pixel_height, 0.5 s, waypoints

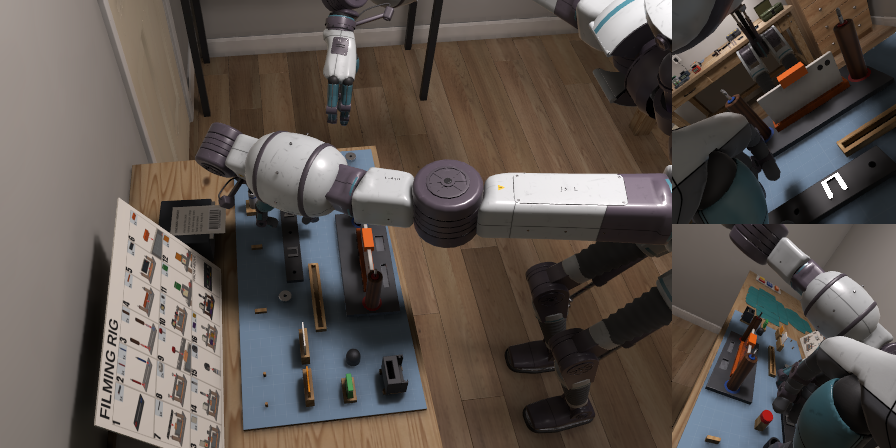R 25 982 1067, -4 98 -21, -16 -21 -96, 32, tips 21 31 154, 33 84 155, 9 84 154. L -84 1118 856, 1 100 1, -99 1 -12, 30, tips 24 -23 135, 24 -94 137, 8 -54 93. Base. Camera 1167, 1 79 61, 100 -1 0

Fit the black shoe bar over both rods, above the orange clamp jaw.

R340110185500500500501t500499500m500499500 L289233013498500501497t500497500i500503499m501500499 B500500500
